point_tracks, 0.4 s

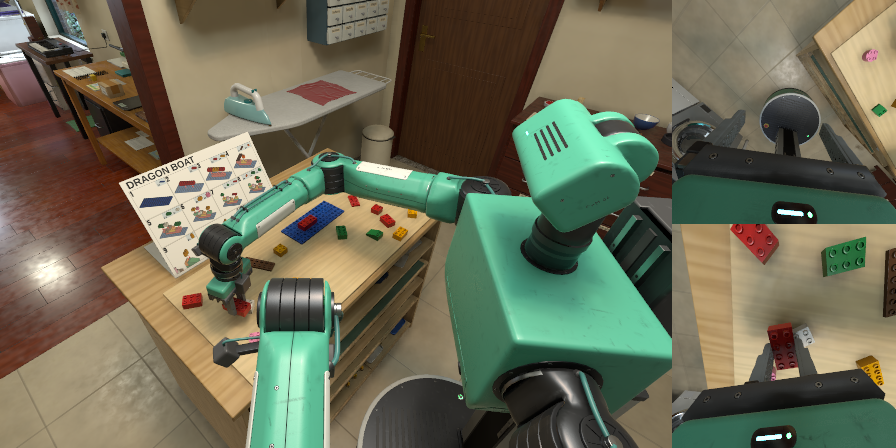R -249 201 877, -3 76 64, 37 -59 72, 30. L -49 255 532, -2 76 65, 0 -65 76, 110. Base. Camera 792, 3 -76 -65
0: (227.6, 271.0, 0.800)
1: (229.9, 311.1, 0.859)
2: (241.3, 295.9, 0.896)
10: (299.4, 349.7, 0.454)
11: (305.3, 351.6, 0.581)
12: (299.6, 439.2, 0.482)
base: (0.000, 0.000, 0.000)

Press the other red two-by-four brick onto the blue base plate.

0: (252.5, 242.7, 0.868)
1: (256.1, 280.9, 0.930)
2: (260.3, 269.4, 0.961)
10: (299.8, 348.4, 0.455)
11: (305.6, 350.7, 0.582)
12: (299.9, 438.0, 0.483)
